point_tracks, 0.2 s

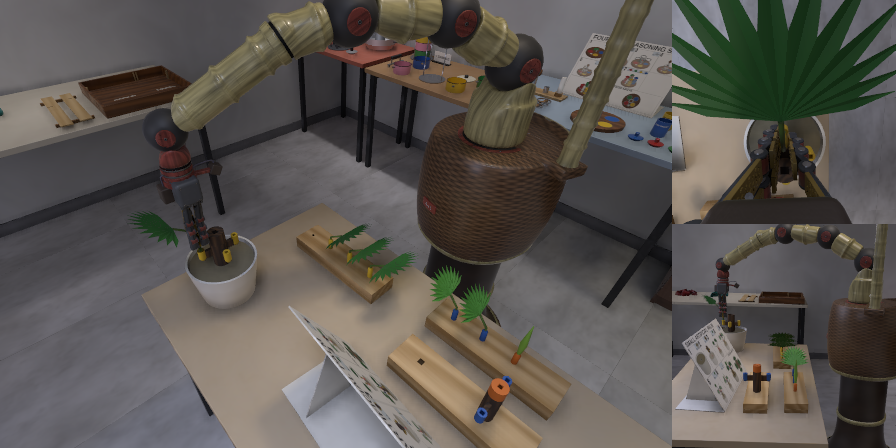R -335 33 911, -1 78 63, -65 -49 59, 12. Camera 827, 0 -77 -64
0: (183.9, 195.8, 0.835)
1: (198.6, 240.2, 0.901)
2: (192.9, 233.6, 0.920)

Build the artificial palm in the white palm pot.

0: (184.4, 198.0, 0.839)
1: (198.6, 241.7, 0.906)
2: (193.6, 235.9, 0.922)
